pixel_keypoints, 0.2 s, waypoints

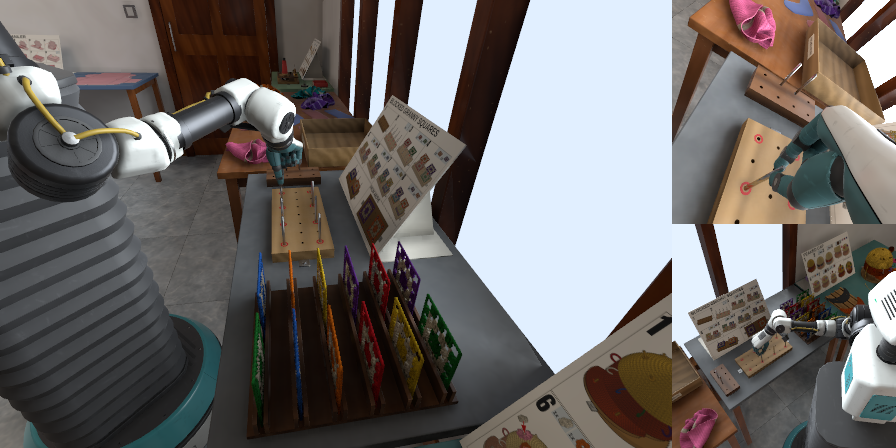R -138 -114 780, -3 79 61, 1 -61 79, 0, tips 15 39 124, 16 56 125, 6 45 65, -10 42 58, -21 40 53. Base. Camera 445, 3 -83 -56

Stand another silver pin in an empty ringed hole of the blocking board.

R440369507t501507498i501494498m500500500r500499500l500500500 B500500500
